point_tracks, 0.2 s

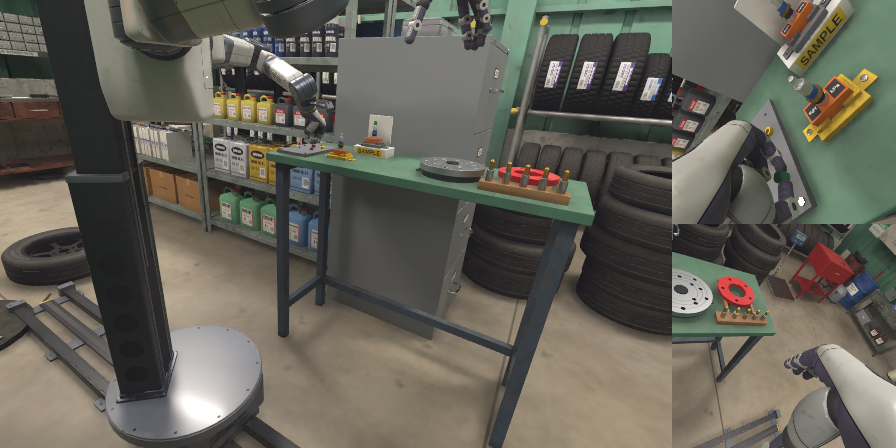R 185 -324 597, -5 93 38, 97 -4 22, 96, tips 15 -12 123, 21 106 124, 4 106 125, -13 107 122, -28 104 102. L -88 -292 1249, -27 83 49, -53 29 -79, 2, tips 18 -34 106, 18 -57 108, 6 -44 68, -9 -41 60, -21 -40 55. Base. Camera 1129, 5 -93 -38
0: (452.9, -45.1, 0.551)
1: (409.8, 35.6, 0.584)
2: (469.6, 41.2, 0.610)
3: (0.015, -0.012, 0.123)
4: (0.021, 0.106, 0.124)
5: (0.004, 0.106, 0.125)
6: (-0.013, 0.107, 0.122)
7: (-0.028, 0.104, 0.102)
10: (318.9, 111.2, 1.190)
11: (309.2, 143.9, 1.240)
12: (312.7, 143.2, 1.257)
13: (0.018, -0.034, 0.106)
14: (0.018, -0.057, 0.108)
15: (0.006, -0.044, 0.068)
16: (-0.009, -0.041, 0.060)
17: (-0.021, -0.040, 0.055)
base: (0.000, 0.000, 0.000)

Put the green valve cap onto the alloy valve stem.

0: (453.1, -45.0, 0.551)
1: (409.9, 35.6, 0.583)
2: (469.8, 41.3, 0.609)
10: (321.2, 94.7, 1.172)
11: (311.1, 128.6, 1.220)
12: (314.1, 128.2, 1.237)
13: (0.017, -0.035, 0.105)
14: (0.019, -0.055, 0.107)
16: (-0.010, -0.041, 0.060)
